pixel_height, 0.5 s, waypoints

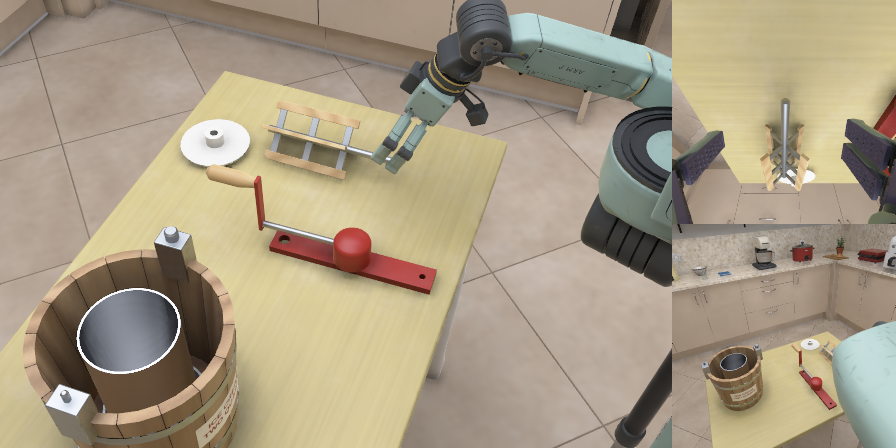R 99 800 892, -40 90 15, -36 -1 -93, 120. Base. Camera 887, 0 75 66, 100 0 0

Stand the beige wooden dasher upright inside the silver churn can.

R388157041500500500456
